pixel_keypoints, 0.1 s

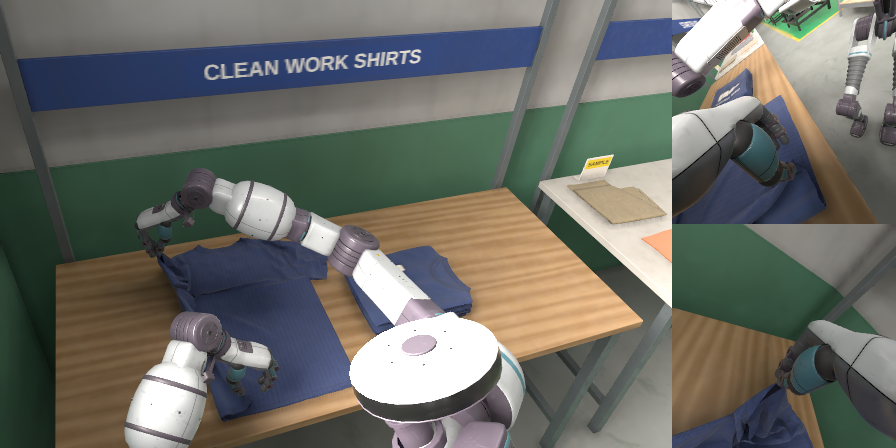R -504 73 1569, -16 77 62, -99 -16 -4, 0, tips 21 53 153, 30 64 155, 6 60 154. L -204 396 1370, -8 78 62, -92 18 -34, 35, tips 22 -30 153, 30 -86 155, 6 -85 155. Base. Camera 1262, 8 -78 -62

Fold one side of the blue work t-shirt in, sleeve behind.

R313495501320545501310542501t504529487i498479490m501491495 L415694500403746499428734501t500501500i500500500m500499500 B500500500
